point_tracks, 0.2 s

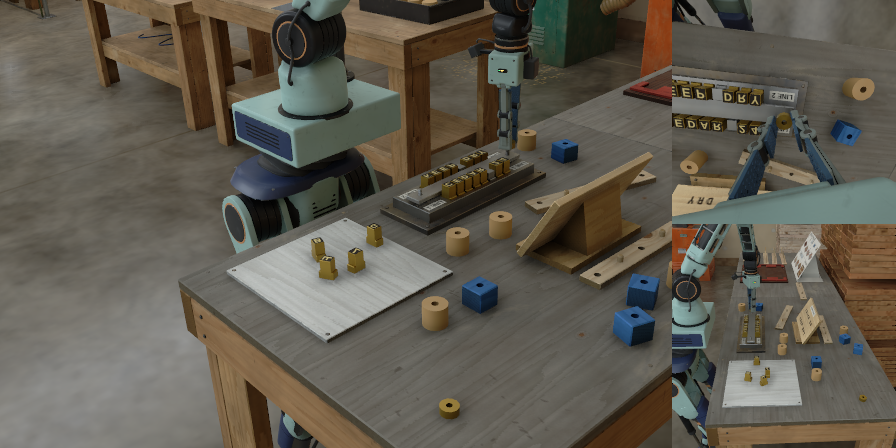R 350 -178 1611, 8 88 48, 49 -45 75, 25. Base. Camera 704, -7 -88 -47
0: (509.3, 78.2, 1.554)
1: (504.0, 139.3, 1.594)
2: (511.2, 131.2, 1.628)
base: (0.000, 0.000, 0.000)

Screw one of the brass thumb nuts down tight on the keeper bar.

0: (509.3, 78.9, 1.553)
1: (506.0, 137.7, 1.603)
2: (509.2, 134.1, 1.618)
